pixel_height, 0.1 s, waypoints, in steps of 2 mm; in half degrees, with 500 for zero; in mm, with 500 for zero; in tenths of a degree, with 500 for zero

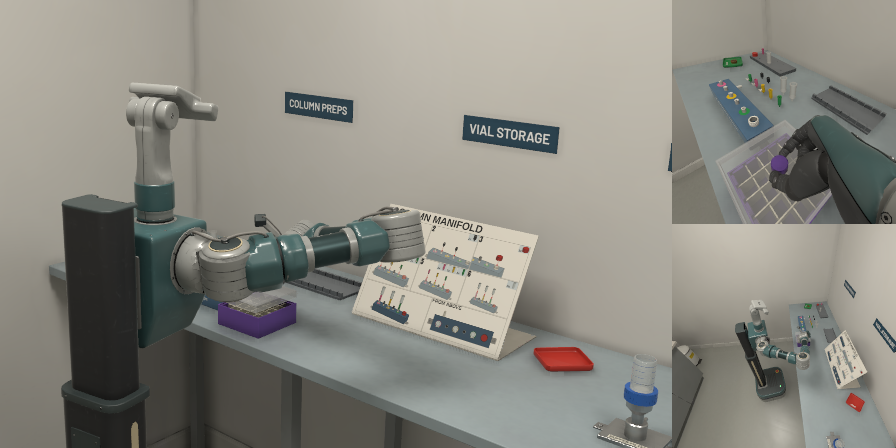R -173 693 1940, -56 83 6, 11 0 99, 11, tips 16 29 124, 15 64 125, 7 45 63, -10 43 56, -22 42 51. Base. Camera 1633, 1 27 96, 100 -3 0

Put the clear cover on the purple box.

R258287467500500500489t501512497i502488497m500500501r500499501l500500500 B500500500
